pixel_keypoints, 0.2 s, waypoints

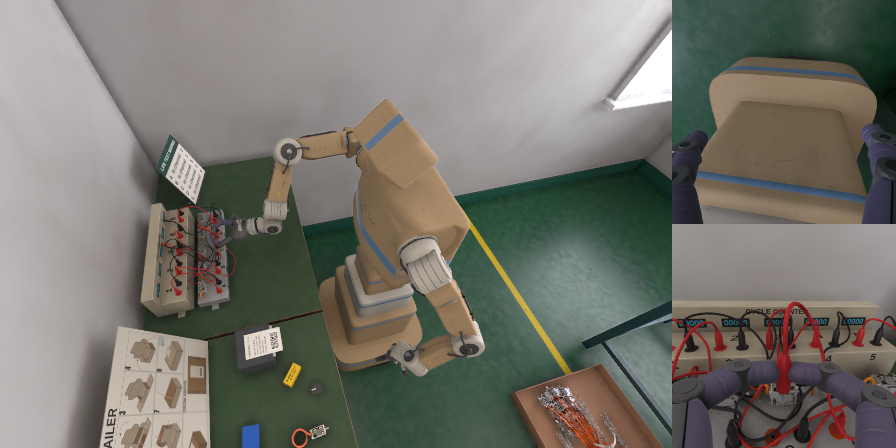R -462 41 1141, -98 20 2, -14 -79 60, 5, tips 0 -11 129, 0 10 129. L 247 552 1332, 4 38 92, -94 33 -9, 126, tips 0 75 146, 0 -74 147. Base. Camera 1890, 2 -61 -80

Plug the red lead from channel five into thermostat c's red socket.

R405518524374530525375525519t500513491i500479486 L560690500541699500572681500 B500500500
